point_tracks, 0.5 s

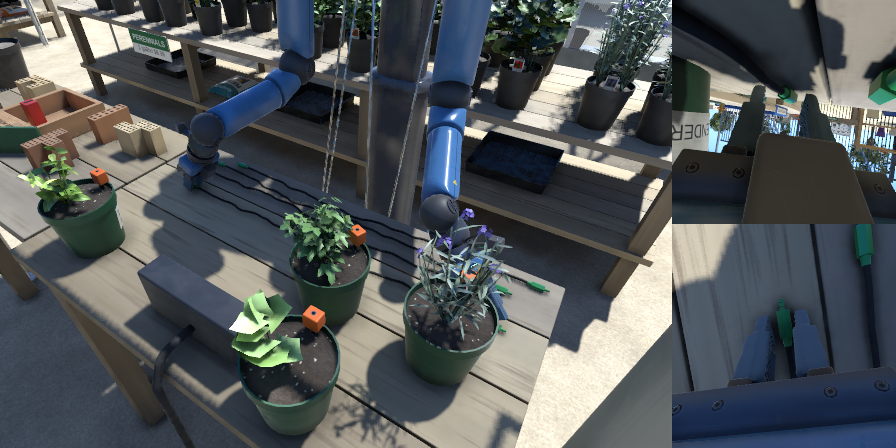R -391 -114 1126, -42 47 78, 55 -55 63, 22. L 295 181 782, 42 90 -10, 84 -35 41, 36. Base. Camera 669, 0 -76 -65
0: (199.1, 155.2, 1.032)
1: (186.1, 185.2, 1.113)
2: (198.0, 177.8, 1.139)
10: (461.5, 260.5, 0.794)
11: (500.0, 311.6, 0.793)
12: (479.7, 324.6, 0.771)
base: (0.000, 0.000, 0.000)

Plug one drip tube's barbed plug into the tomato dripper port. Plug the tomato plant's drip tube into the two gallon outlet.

0: (199.7, 156.1, 1.035)
1: (189.7, 184.1, 1.122)
2: (195.4, 180.6, 1.134)
10: (461.5, 261.5, 0.796)
11: (493.5, 316.6, 0.788)
12: (486.3, 321.2, 0.780)
